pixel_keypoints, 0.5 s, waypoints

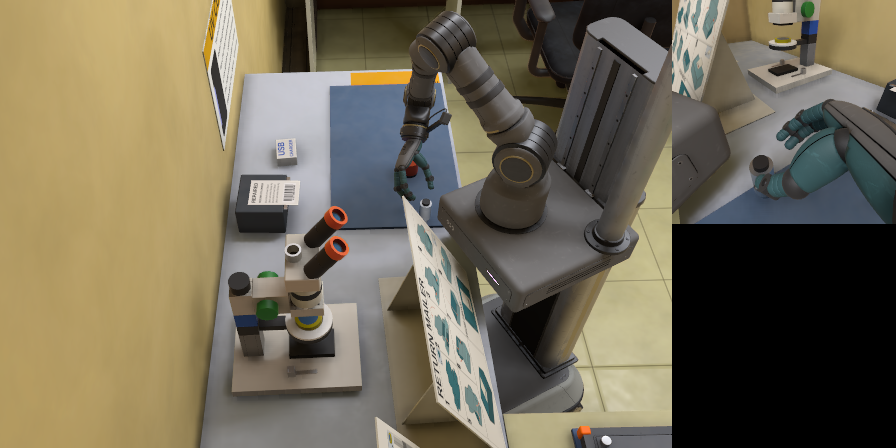R 190 -75 1539, 43 89 16, -81 46 -35, 42, tips 13 12 104, 18 67 105, 3 67 105. Base. Camera 1225, -3 -64 -76

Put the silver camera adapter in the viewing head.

R565400511597462511576481511t500500500i500500501m500500500 B500500500
